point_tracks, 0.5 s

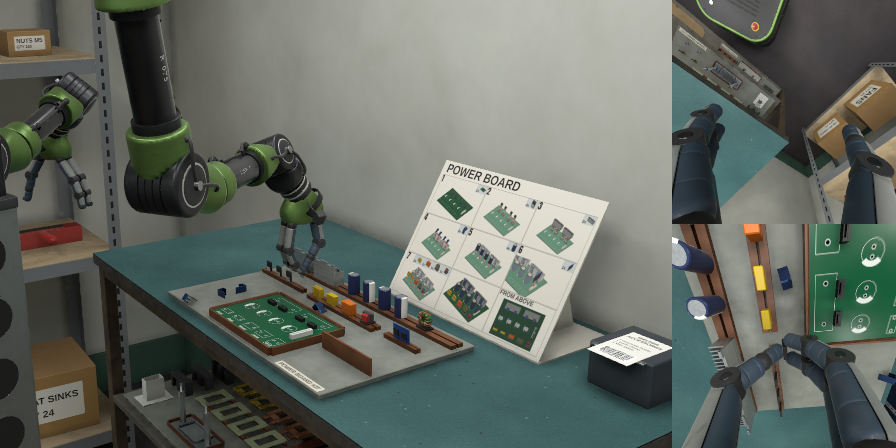R -67 80 1766, -1 96 27, -82 15 -55, 0, tips 0 -8 145, 12 8 147, -12 8 147. L -603 -56 1914, 0 96 28, -94 -10 34, 126, tips 0 75 145, 12 -74 147, -12 -74 147. Base. Camera 654, 0 -96 -28
0: (300.8, 204.5, 1.733)
1: (305.2, 262.2, 1.771)
2: (296.8, 264.0, 1.760)
3: (0.000, -0.008, 0.145)
4: (0.012, 0.008, 0.147)
5: (-0.012, 0.008, 0.147)
10: (49.9, 141.8, 1.880)
11: (27.1, 193.8, 1.939)
12: (83.4, 199.8, 1.889)
13: (0.000, 0.075, 0.145)
14: (0.012, -0.074, 0.147)
15: (-0.012, -0.074, 0.147)
base: (0.000, 0.000, 0.000)

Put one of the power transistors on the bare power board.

0: (311.8, 222.2, 1.594)
1: (314.4, 285.2, 1.628)
2: (305.2, 286.8, 1.617)
3: (0.000, -0.002, 0.143)
4: (0.012, 0.004, 0.145)
5: (-0.012, 0.004, 0.145)
10: (49.9, 141.7, 1.880)
11: (27.1, 193.7, 1.938)
12: (83.5, 199.7, 1.889)
base: (0.000, 0.000, 0.001)
